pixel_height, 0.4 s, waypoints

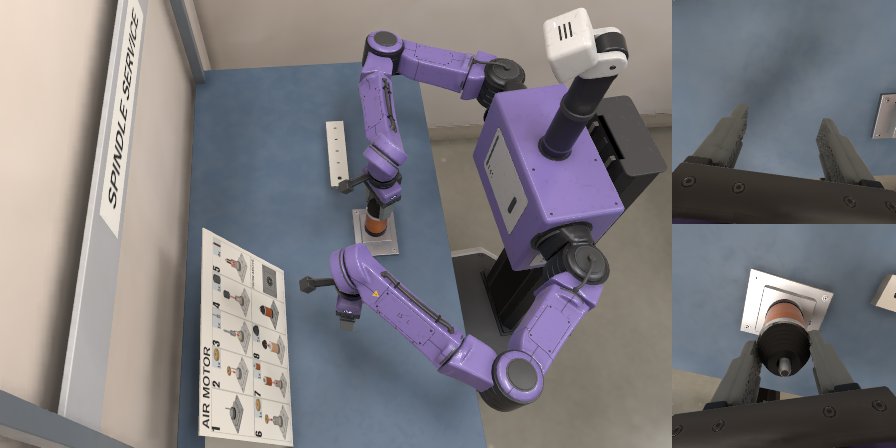R 103 1211 698, -1 100 -1, -51 0 86, 50. L 32 1172 425, 0 100 0, 17 1 99, 72. Base. Camera 1354, 0 88 47, 100 0 0

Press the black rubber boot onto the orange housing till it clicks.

R377206138500500499489 L348307182500500500500 B500500500
